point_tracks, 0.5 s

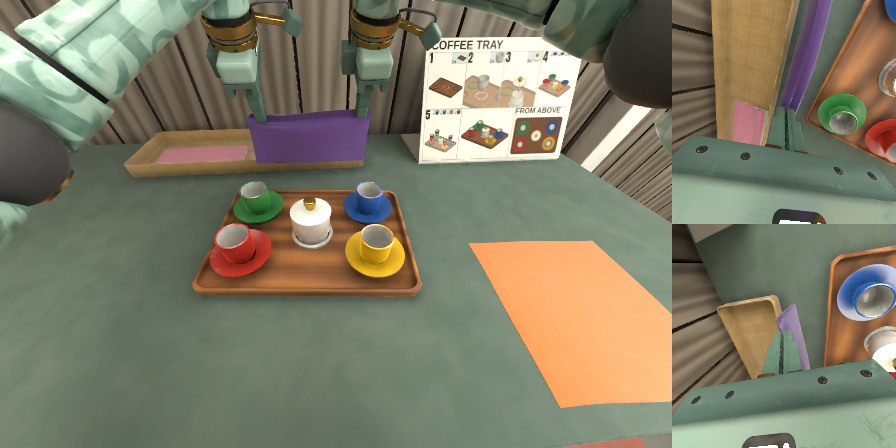R 51 -229 447, -3 42 91, 9 91 -41, 2. L -147 -215 432, -3 40 91, 9 91 -40, 2. Base. Head -6 46. Camera 343, 0 -70 -72
0: (371.0, 38.2, 0.338)
1: (359.5, 104.6, 0.452)
2: (361.1, 112.3, 0.443)
10: (235.1, 39.9, 0.322)
11: (258.4, 115.6, 0.428)
12: (258.9, 107.5, 0.436)
base: (0.000, 0.000, 0.000)
head: (-0.099, 0.801)

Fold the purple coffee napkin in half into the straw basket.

0: (371.8, 38.6, 0.339)
1: (360.1, 104.6, 0.452)
2: (361.7, 112.8, 0.443)
10: (236.1, 40.2, 0.323)
11: (259.0, 116.0, 0.428)
12: (259.5, 107.3, 0.437)
base: (0.000, 0.026, 0.000)
